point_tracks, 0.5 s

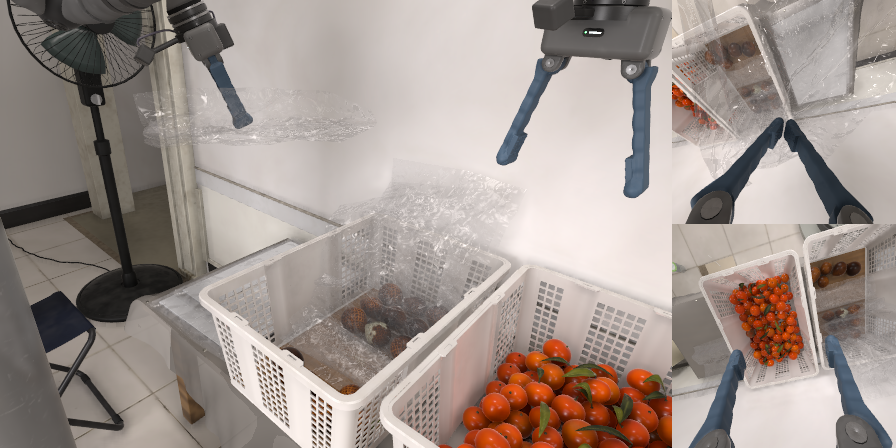R 259 -63 483, -3 91 42, -68 -33 66, 124. L -170 -189 771, 35 78 52, -34 -41 84, 2. Camera 624, 3 -91 -42
0: (595.4, 53.0, 0.432)
1: (638.1, 184.5, 0.436)
2: (504.9, 153.2, 0.530)
10: (206.8, 51.9, 0.708)
11: (239.6, 116.5, 0.780)
12: (241.5, 119.0, 0.762)

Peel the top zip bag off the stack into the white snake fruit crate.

0: (595.5, 53.0, 0.432)
1: (638.1, 184.5, 0.436)
2: (505.0, 153.1, 0.530)
10: (235.3, 58.1, 0.677)
11: (270.0, 127.2, 0.732)
12: (266.8, 130.5, 0.709)
